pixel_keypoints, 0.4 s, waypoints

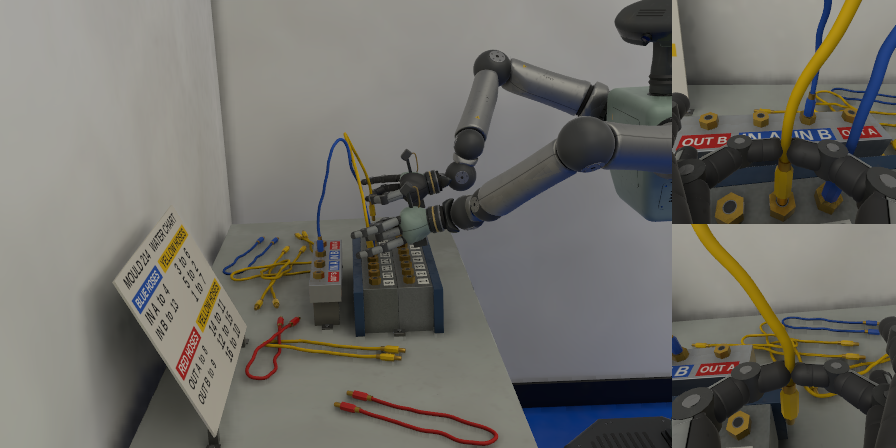R 82 -65 2010, -97 23 10, 3 -31 95, 0, tips 0 -4 130, 23 78 145, 0 13 129, -23 77 146. L 65 21 1798, -95 20 25, 18 -30 94, 1, tips 0 11 129, 23 -77 145, 0 -8 131, -23 -78 145. Base. Camera 726, -5 -95 -30

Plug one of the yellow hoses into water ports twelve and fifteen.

R578443500532462500532458500t500511491i500500500m500488494r500500500 L582502502531516500529519504t500488492i500500500m500518488r500500500 B500500500
